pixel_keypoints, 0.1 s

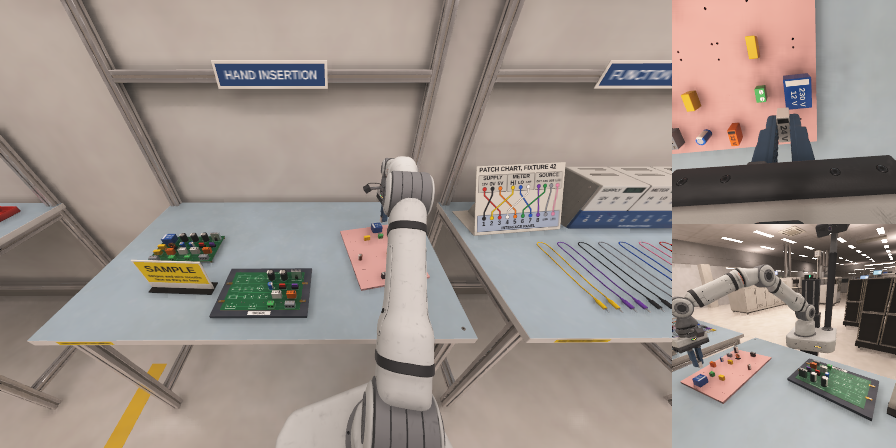R 204 -28 954, 0 79 62, -20 -61 77, 12. Base. Head -17 38. Camera 658, 0 -79 -61

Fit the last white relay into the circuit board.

R541456465538496473536492463 B500500500
